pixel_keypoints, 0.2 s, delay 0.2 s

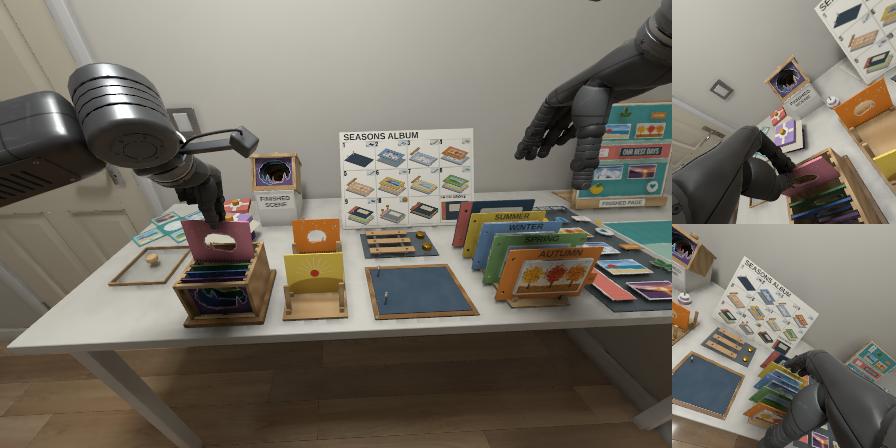R 293 -83 321, 2 84 54, 11 -53 84, 96, tips 15 -12 123, 21 106 124, 4 106 125, -13 107 122, -28 104 102. L -220 -8 426, -7 80 59, 19 60 -78, 0, tips 15 -38 124, 24 -50 125, 7 -52 124, -10 -43 56, -22 -42 51. Base. Camera 416, -2 -84 -54

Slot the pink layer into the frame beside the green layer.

R761249499743432500687391500 L359405513377505505381492515t503484494i498504498m499507496r500500500l500500500 B500500500
